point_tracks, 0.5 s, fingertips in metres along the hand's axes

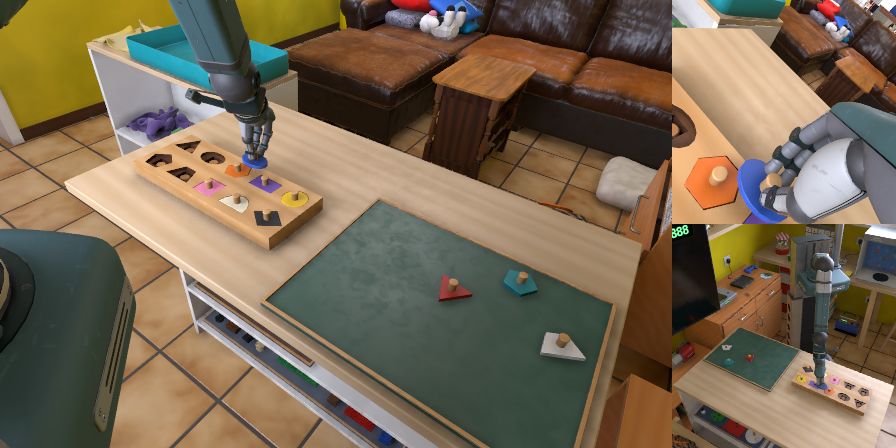R -170 -152 896, -18 72 67, 35 -59 73, 9, tips 15 35 124, 24 59 125, 7 57 126. Base. Camera 559, 5 -77 -64
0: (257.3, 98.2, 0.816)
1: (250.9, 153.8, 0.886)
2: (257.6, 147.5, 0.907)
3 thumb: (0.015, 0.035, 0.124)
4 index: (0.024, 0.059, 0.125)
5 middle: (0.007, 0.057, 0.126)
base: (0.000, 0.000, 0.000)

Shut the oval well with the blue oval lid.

0: (212.5, 86.5, 0.862)
1: (211.7, 140.2, 0.932)
2: (215.3, 135.9, 0.947)
3 thumb: (0.017, 0.039, 0.123)
4 index: (0.023, 0.056, 0.124)
5 middle: (0.007, 0.056, 0.125)
